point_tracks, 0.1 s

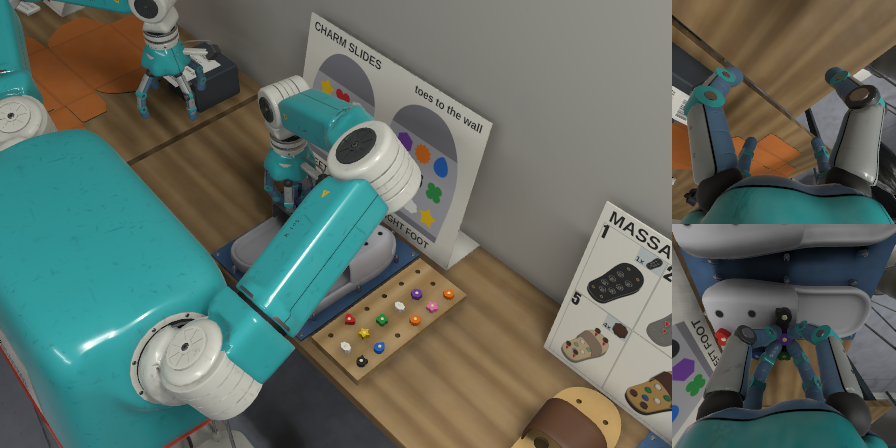R -76 -42 1389, 1 69 73, -100 -4 5, 13, tips 0 -13 123, 14 0 123, 0 13 124, -13 0 123. L -303 -233 1485, 0 69 73, 67 54 -51, 109, tips 0 61 123, 61 0 123, 0 -61 123, -61 0 123. Base. Camera 1075, -1 -69 -73
0: (288.0, 146.8, 1.302)
1: (300.8, 199.3, 1.389)
2: (282.0, 198.6, 1.390)
3: (0.000, -0.013, 0.123)
4: (0.014, 0.000, 0.123)
5: (0.000, 0.013, 0.124)
6: (-0.013, 0.000, 0.123)
10: (162.1, 43.0, 1.398)
11: (192.2, 114.1, 1.452)
12: (153.5, 82.4, 1.518)
13: (0.000, 0.061, 0.123)
14: (0.061, 0.000, 0.123)
15: (0.000, -0.061, 0.123)
16: (-0.061, 0.000, 0.123)
base: (0.000, 0.000, 0.000)

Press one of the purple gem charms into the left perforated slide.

0: (288.0, 150.9, 1.309)
1: (297.1, 202.7, 1.396)
2: (285.7, 202.3, 1.397)
3: (0.000, 0.006, 0.110)
4: (-0.012, 0.000, 0.105)
5: (0.001, -0.016, 0.103)
6: (0.014, 0.000, 0.104)
10: (162.1, 43.1, 1.398)
11: (192.2, 114.1, 1.452)
12: (153.5, 82.4, 1.518)
